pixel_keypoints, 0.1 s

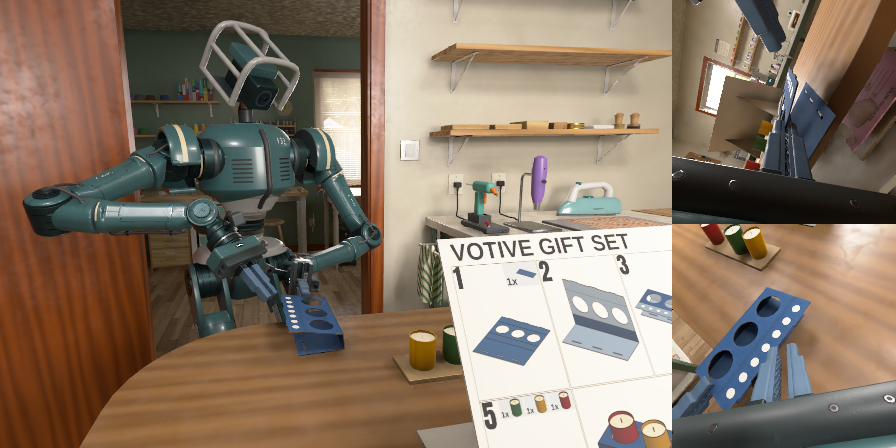R -134 135 787, 66 72 -23, -52 21 -82, 8. L -69 162 903, 20 17 -96, -13 98 15, 1. Base. Camera 362, -1 -98 -18

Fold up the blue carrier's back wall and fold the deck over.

R403520508446584515422600485 L462582500468611499469602500 B500500500
